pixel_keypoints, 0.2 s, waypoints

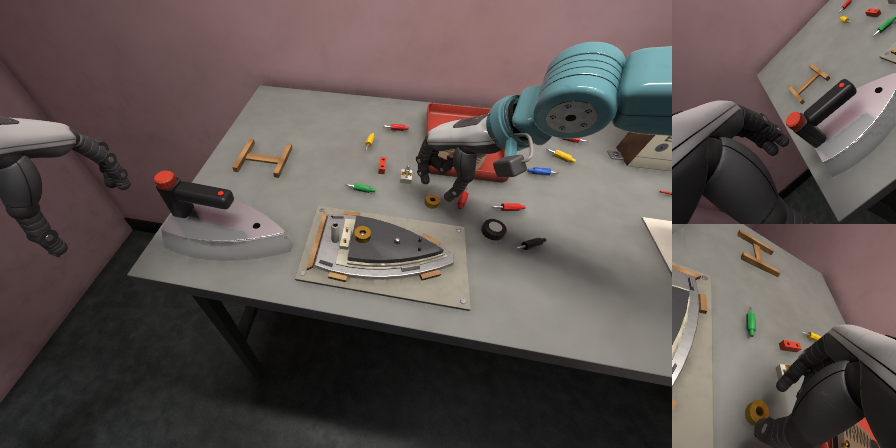R 165 -63 513, 0 64 77, -62 -60 50, 20, tips 15 22 125, 15 71 125, 6 43 74. L -279 -17 355, 0 63 77, -19 76 -62, 84, tips 15 3 124, 24 -96 125, 7 -97 125. Base. Camera 1202, 0 -63 -77

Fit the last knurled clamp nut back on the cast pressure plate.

R617366545605466540589449534t500500500i500500500m500500500 L165332501217535496282428504t500501500i500500500m500500500 B500500500
